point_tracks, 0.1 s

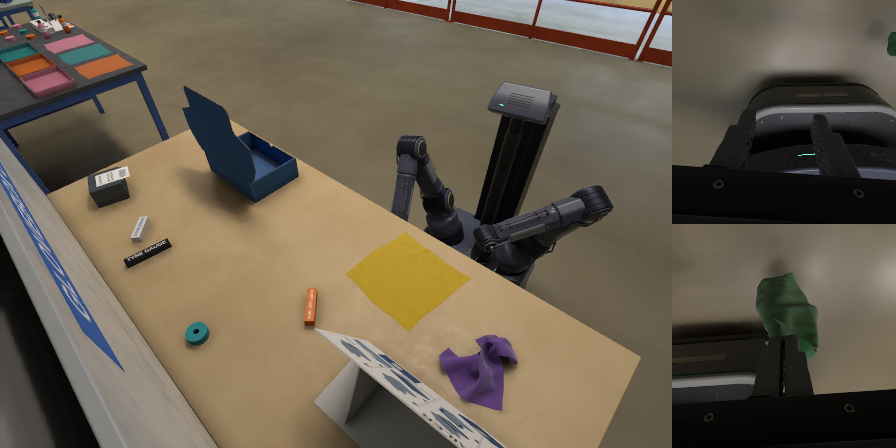R 247 180 1603, 7 71 70, -77 -41 49, 2. L 500 204 1374, 6 71 70, -70 -47 54, 47. Base. Camera 1675, -6 -71 -70
0: (394.6, 246.7, 1.519)
1: (395.5, 266.8, 1.597)
2: (391.1, 264.4, 1.608)
10: (479.3, 258.0, 1.289)
11: (464.4, 274.2, 1.392)
12: (480.9, 284.4, 1.356)
base: (0.000, 0.000, 0.000)

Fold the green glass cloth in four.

0: (395.8, 240.0, 1.492)
1: (396.6, 260.5, 1.572)
2: (392.5, 258.3, 1.582)
